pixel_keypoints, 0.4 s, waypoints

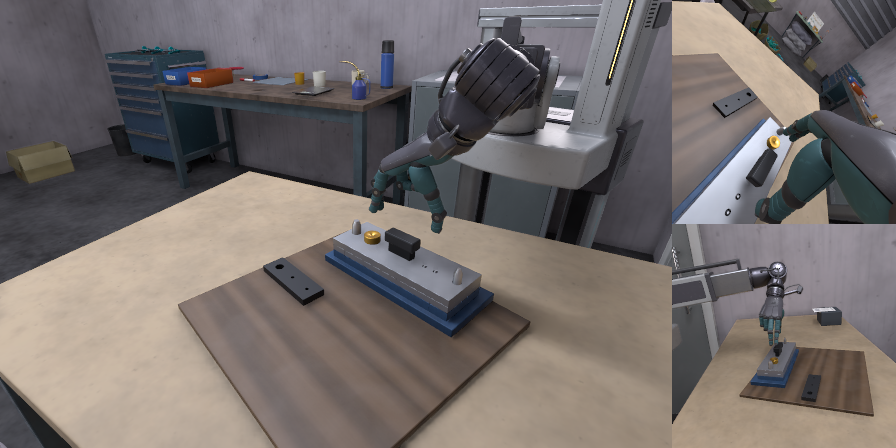R 106 -15 596, 9 86 51, -73 -29 62, 93, tips 15 -7 122, 24 101 120, 7 102 123, -9 31 78, -18 32 69. Base. Camera 407, -3 -88 -48

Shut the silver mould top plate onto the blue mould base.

R574323468608454487540435461t500497500i500502499m500503499r500500499l500501502 B500500500
